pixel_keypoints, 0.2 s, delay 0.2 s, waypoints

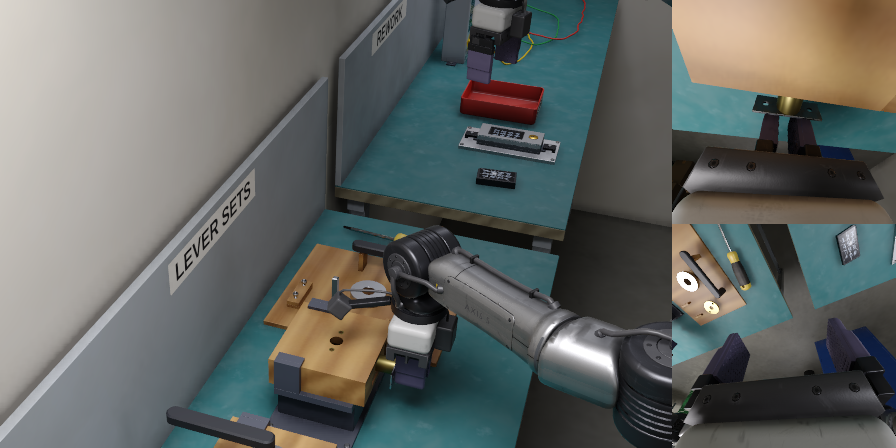R 254 -259 1460, -3 85 53, 55 -43 72, 94. L 100 191 1174, -3 85 53, 32 -50 81, 14. Camera 861, 3 -85 -53

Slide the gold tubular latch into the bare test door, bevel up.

R664153500640277500669245500 L563601505560704500555719510
